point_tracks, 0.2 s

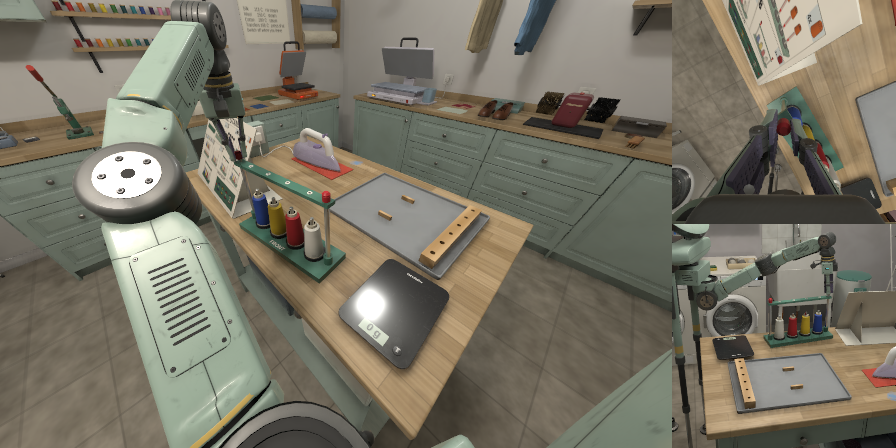R -259 -193 588, -4 70 71, 95 -21 25, 16. Base. Head -24 40. Camera 1355, 0 -77 -64
0: (221.6, 99.8, 0.503)
1: (229.3, 150.5, 0.584)
2: (243.5, 148.8, 0.593)
base: (0.000, 0.000, 0.000)
head: (-0.416, 0.697)

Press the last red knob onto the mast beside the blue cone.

0: (222.4, 102.3, 0.506)
1: (233.0, 152.0, 0.589)
2: (241.0, 151.1, 0.594)
head: (-0.414, 0.696)
